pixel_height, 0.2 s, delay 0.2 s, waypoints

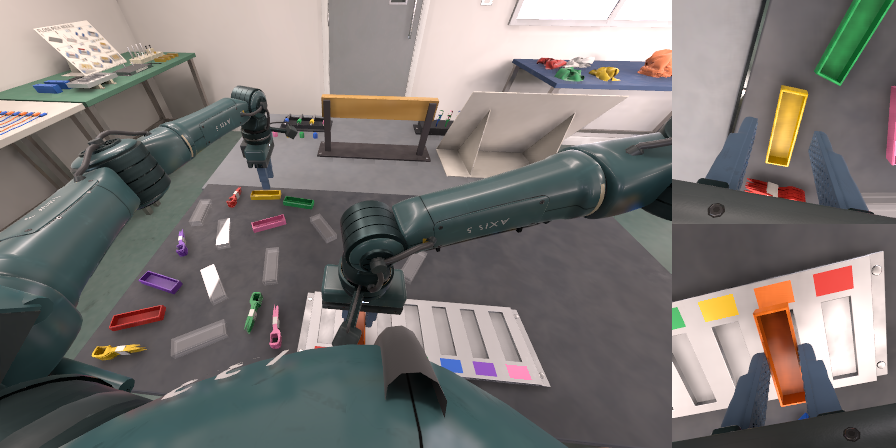R 38 405 170, 0 100 -1, -100 0 9, 25. L -195 406 572, -1 100 1, 1 1 -100, 44. Base. Head 13 46. Camera 468, 0 72 70, 100 0 0

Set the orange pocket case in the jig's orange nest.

R357318061500500500493 L267178063500499500500 B500500500
